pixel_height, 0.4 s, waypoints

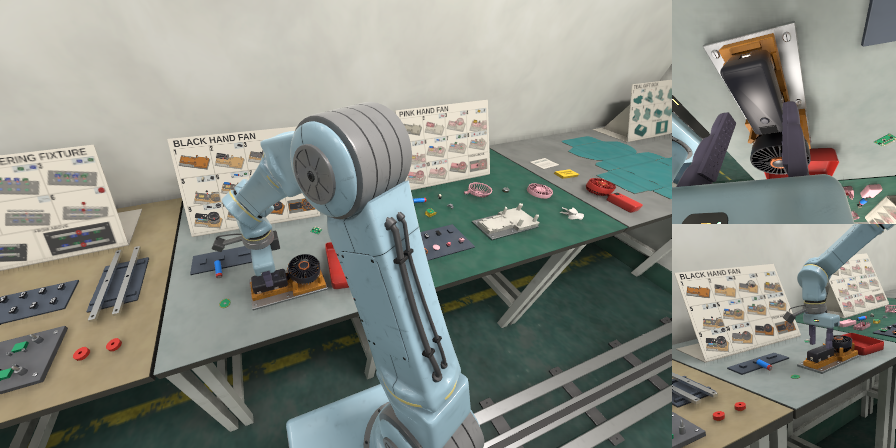R -177 511 426, 0 100 0, -32 0 95, 49. Base. Camera 584, 0 66 75, 100 0 0

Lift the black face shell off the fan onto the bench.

R267271051500500500500 B500500500
